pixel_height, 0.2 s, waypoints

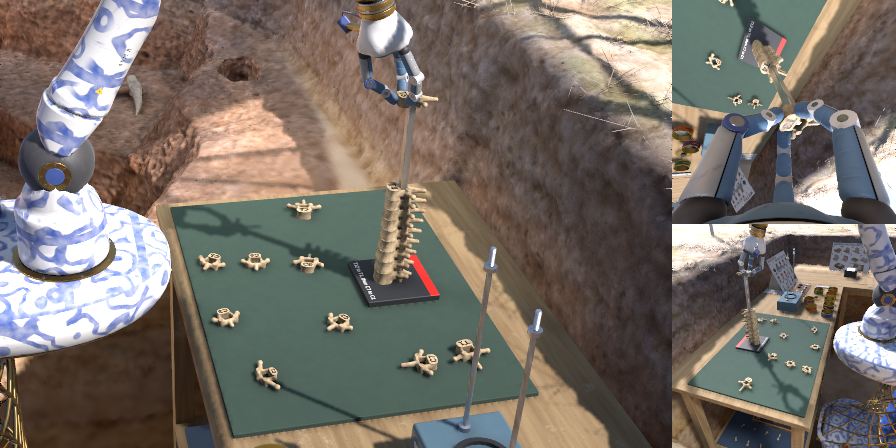R 147 722 1617, 31 95 6, 92 -31 23, 22, tips 0 -9 146, 19 11 146, -22 12 146. Base. Camera 1110, 3 52 86, 100 -6 0

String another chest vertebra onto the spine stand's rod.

R396110359500500500485t500509495i485492493m516493494 B500500500
